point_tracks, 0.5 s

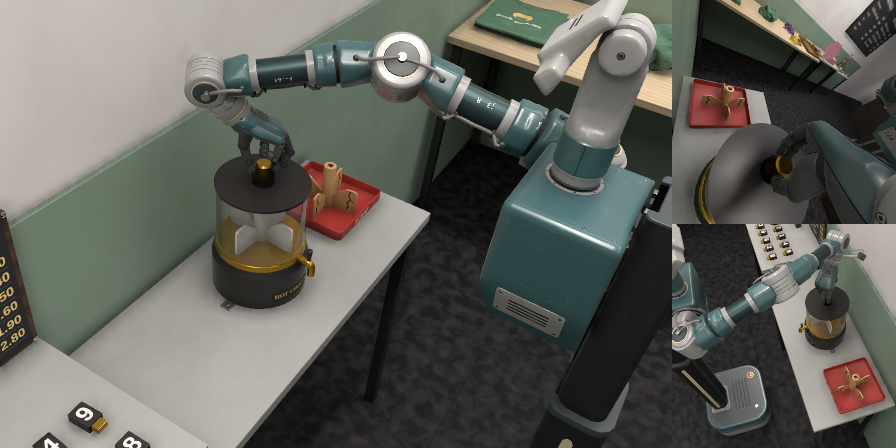R -138 -113 1312, -8 77 63, 94 -15 30, 29, tips 13 25 125, 24 69 125, 6 70 125, -10 41 57, -22 41 52. Base. Camera 1054, 10 -77 -64
0: (263.3, 108.0, 1.236)
1: (249.4, 165.1, 1.304)
2: (274.7, 161.9, 1.319)
3: (0.013, 0.025, 0.125)
4: (0.024, 0.069, 0.125)
5: (0.006, 0.070, 0.125)
6: (-0.010, 0.041, 0.057)
7: (-0.022, 0.041, 0.052)
base: (0.000, 0.000, 0.000)

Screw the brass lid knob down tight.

0: (263.8, 108.8, 1.235)
1: (251.8, 169.5, 1.295)
2: (272.7, 159.2, 1.327)
3: (0.014, 0.023, 0.125)
4: (0.024, 0.070, 0.125)
5: (0.006, 0.071, 0.125)
6: (-0.010, 0.040, 0.061)
7: (-0.021, 0.040, 0.056)
base: (0.000, 0.000, 0.001)
